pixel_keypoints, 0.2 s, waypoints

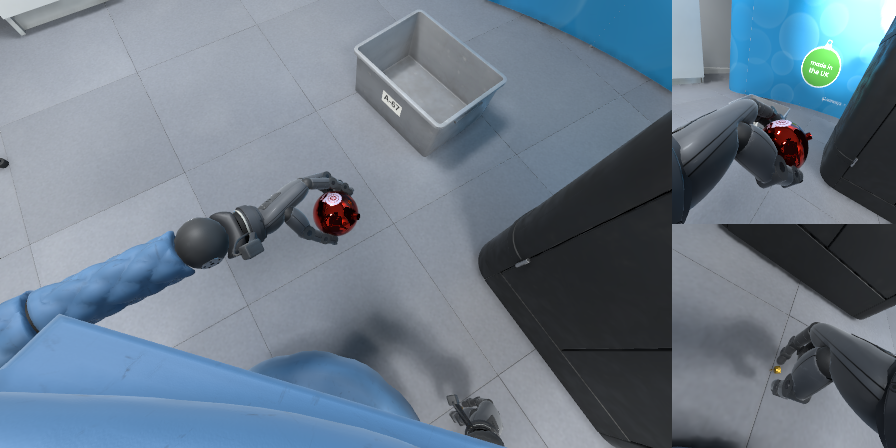R 306 455 807, -26 41 88, 91 -19 36, 13, tips 17 26 124, 25 67 125, 6 44 75, -13 40 67. L 0 -14 576, 80 31 51, -24 95 -20, 71, tips 17 -7 124, 28 -94 125, 6 -95 125, -16 -89 121. Head 15 69. Camera 969, 0 -36 -93

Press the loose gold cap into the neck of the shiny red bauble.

R657785502621778506629772501t501501500i500498500m500500500r500499500 L437450500494518502504456497t504463493i498526500m499514500r500500500 E499500
